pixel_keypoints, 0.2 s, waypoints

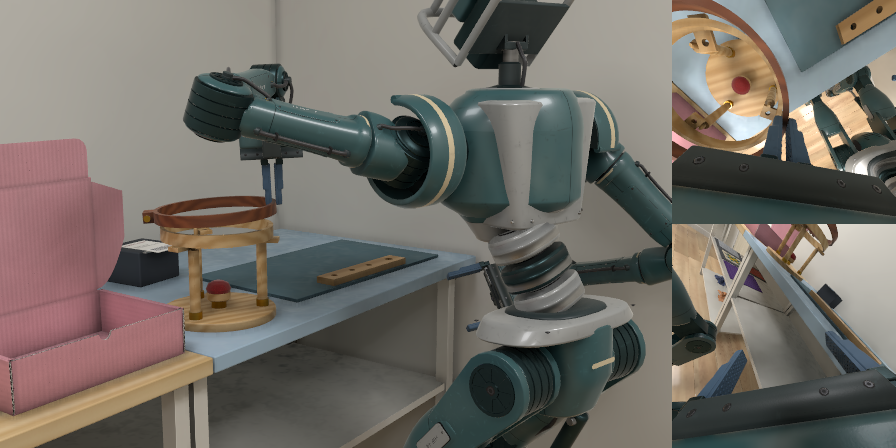R 267 162 1739, -96 23 -18, -28 -86 42, 110. L -113 -47 1500, 4 98 18, 99 -6 10, 7. Base. Camera 1240, 0 -98 -18

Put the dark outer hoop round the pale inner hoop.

R677592501636655500614572500 L434362495442461496431461497 B500500500
